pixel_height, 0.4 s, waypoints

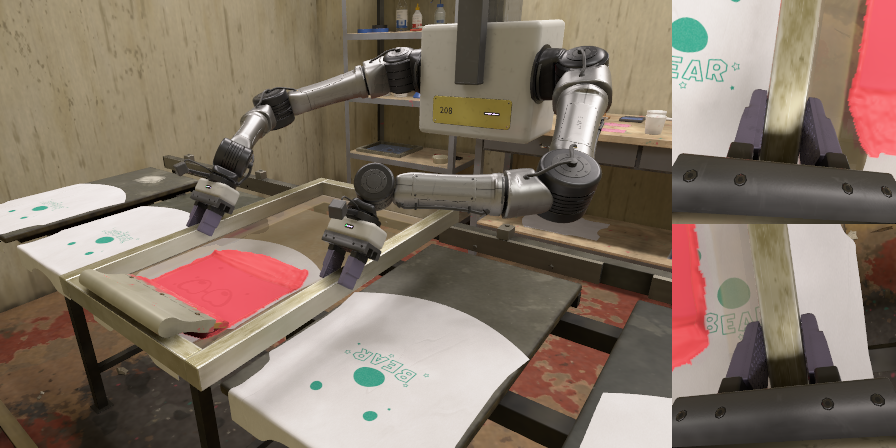R -317 403 1010, -41 77 -49, -76 0 65, 31. L -11 403 753, -41 77 -49, -76 0 65, 31. Camera 500, -1 37 93, 100 4 0

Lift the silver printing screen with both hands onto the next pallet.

R177219091499500501469 L299264090500500501469
